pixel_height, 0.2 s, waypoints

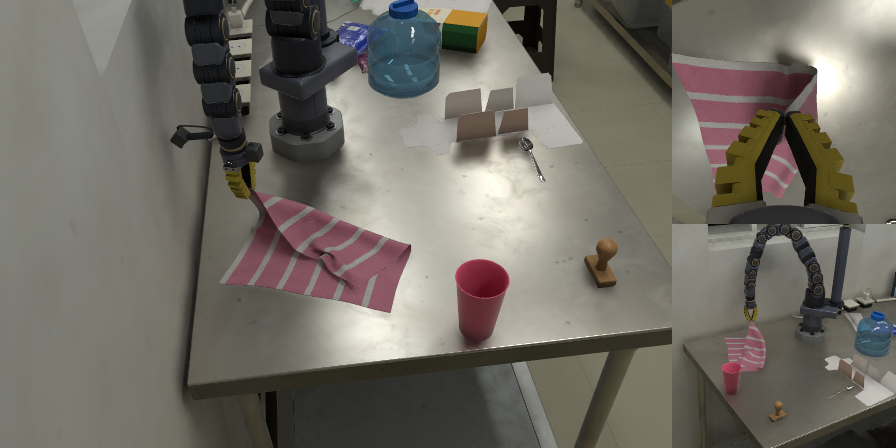R -209 674 845, 3 100 5, 32 -6 95, 0. Camera 791, -5 68 74, 100 7 0

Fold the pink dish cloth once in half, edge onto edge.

R238180141506500498500
